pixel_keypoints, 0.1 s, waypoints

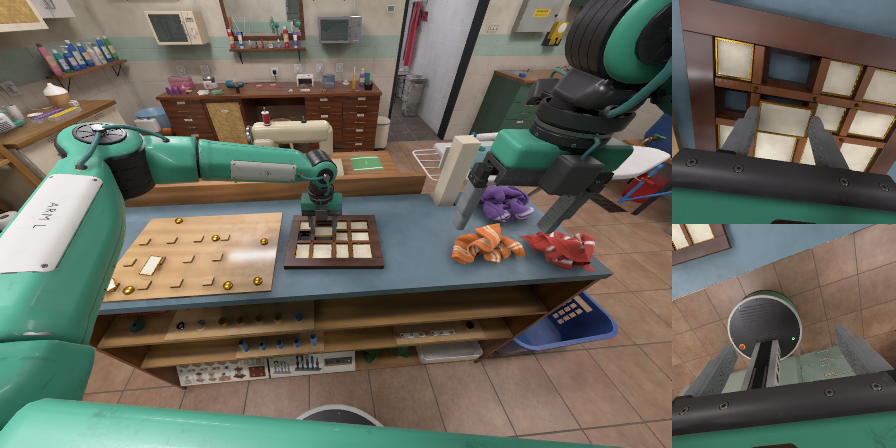R 239 -4 318, 0 73 69, 100 4 -5, 110. L -40 16 689, 1 72 69, 100 -1 0, 56. Base. Camera 531, 0 -72 -69

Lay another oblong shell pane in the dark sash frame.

R724370500619492500713498500 L484465515496511514476511514 B500500500
